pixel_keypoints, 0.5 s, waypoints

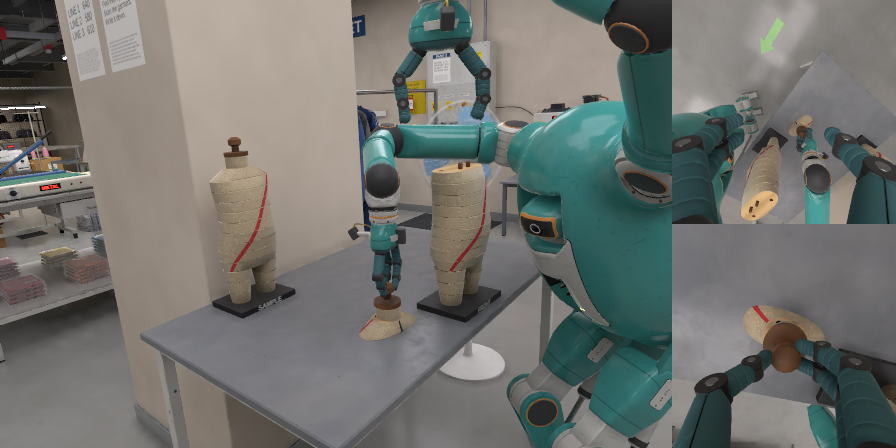R 110 137 983, 7 97 25, 42 -25 87, 23, tips 0 -20 145, 12 20 146, -12 20 146. L 158 -170 675, 7 97 25, -99 3 16, 89, tips 0 54 146, 12 -52 147, -12 -53 147. Base. Camera 1195, -7 -97 -24

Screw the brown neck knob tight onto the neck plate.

R546514502543594517554591487t500515495i500488496m500487496 L602202500568334500639326499t500501500i500500500m500500500 B500500500
